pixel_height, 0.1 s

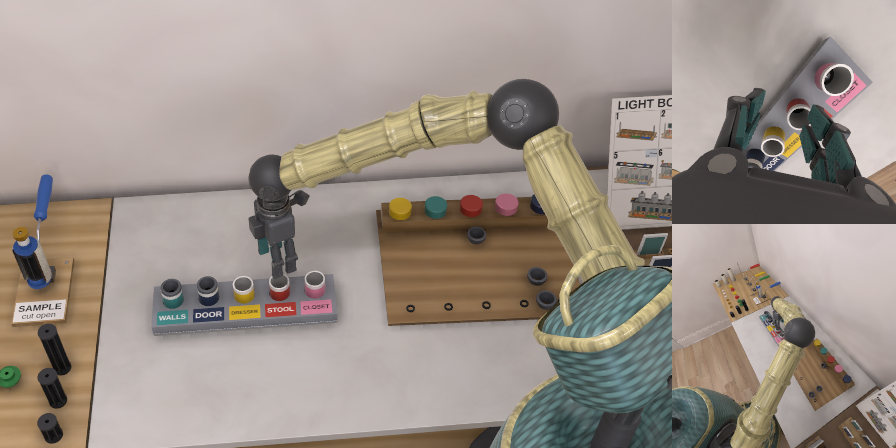R -126 1440 1185, -1 100 0, 45 0 -89, 58. Base. Camera 1551, 0 75 66, 100 0 0

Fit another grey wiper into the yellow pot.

R301250112500485499500 B500500500
